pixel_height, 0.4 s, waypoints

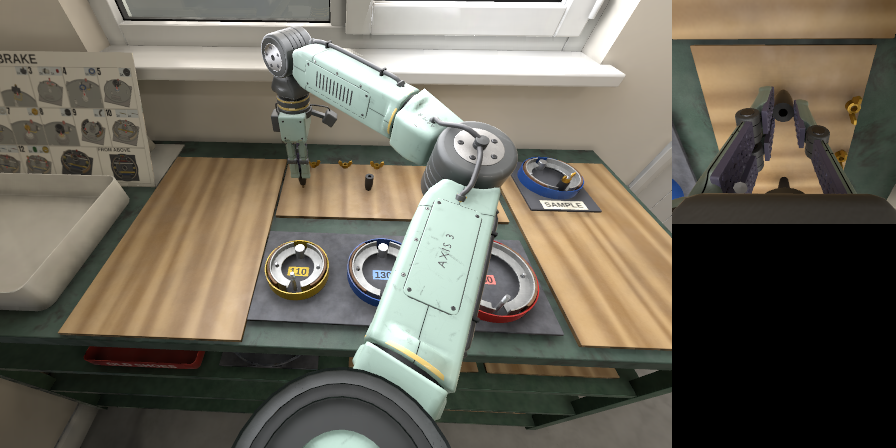R -83 422 559, 0 100 0, 5 0 100, 18. Base. Camera 493, 0 74 67, 100 0 0

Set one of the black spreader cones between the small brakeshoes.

R296145140501499500482 B500500500
